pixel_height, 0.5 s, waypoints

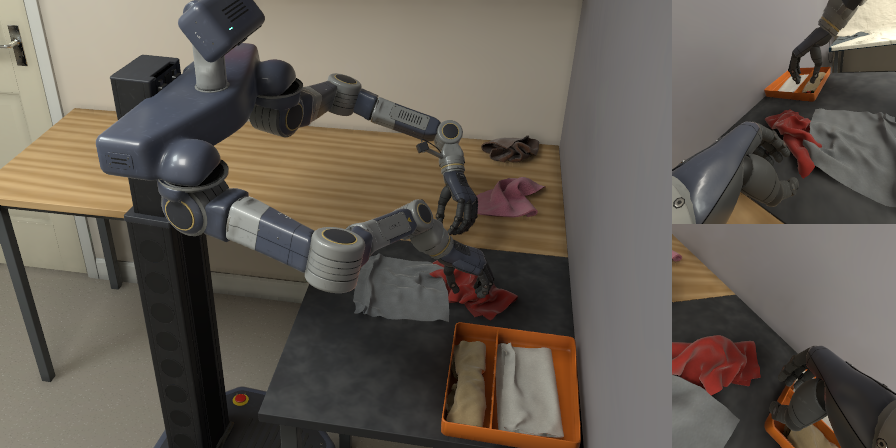R 273 1016 1334, 9 99 5, 100 -9 3, 31, tips 15 24 124, 21 69 126, 4 70 125, -12 71 122, -28 72 109. L 264 1037 1614, -31 90 -30, -55 9 83, 32, tips 15 -24 124, 21 -70 125, 4 -70 126, -13 -70 122, -27 -72 109. Base. Camera 1129, -1 54 84, 100 1 0

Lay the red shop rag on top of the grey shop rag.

R487287083492435505502t500500500i500501500m500500500r500501500l500501500 L446225092t500500500m500500500r500501500 B500500500
